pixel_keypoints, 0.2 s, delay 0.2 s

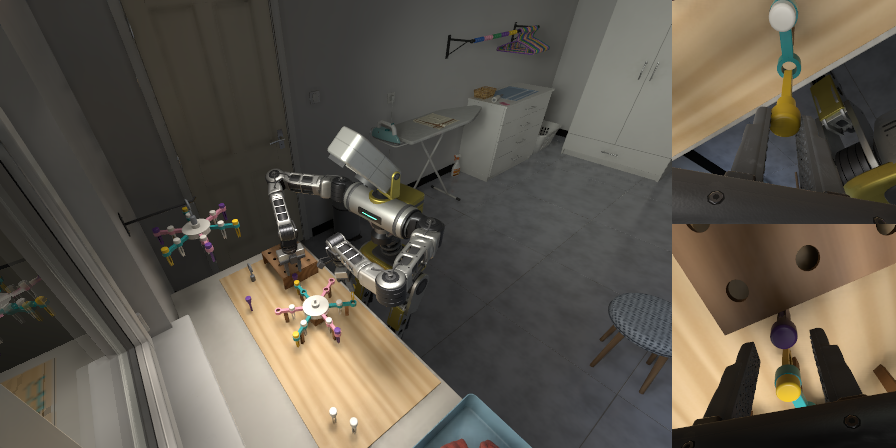R -184 203 1426, 6 81 59, 91 -29 31, 42. L 63 235 1249, 29 80 52, 24 -59 78, 22. Base. Camera 1113, -6 -80 -59

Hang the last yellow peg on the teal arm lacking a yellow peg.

R453538500451571501464564501 L507556501516586498514595505
